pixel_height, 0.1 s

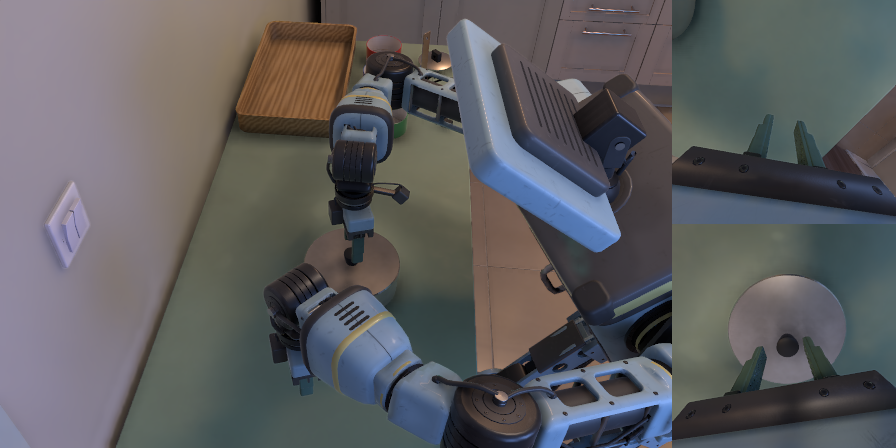R 28 947 876, 0 100 -1, 21 -1 -98, 52. L -56 929 574, 0 100 0, 22 0 -97, 30. Base. Camera 1049, 0 71 70, 100 1 0

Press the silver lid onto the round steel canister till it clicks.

R356225133500500500500 L303376120 B500500500
